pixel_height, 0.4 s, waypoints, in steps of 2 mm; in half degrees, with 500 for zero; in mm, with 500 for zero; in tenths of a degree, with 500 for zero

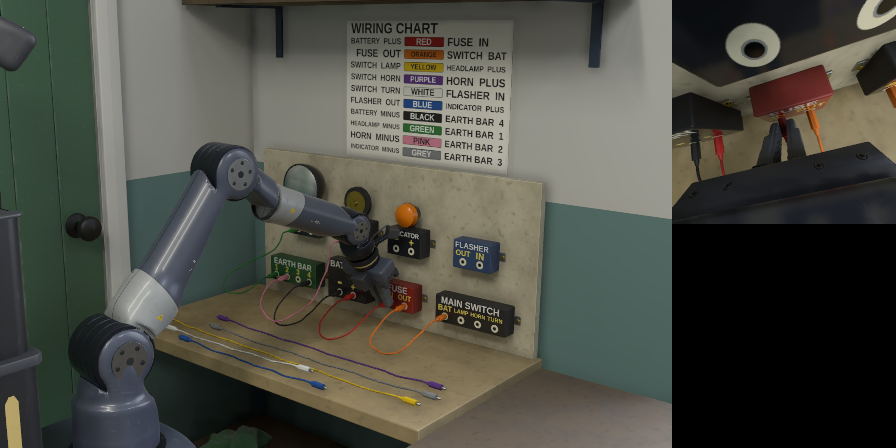R 106 582 1842, 36 84 42, 76 0 -65, 10. Base. Camera 1432, 0 22 98, 100 0 0

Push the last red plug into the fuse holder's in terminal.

R383299425499500501512 B500500500
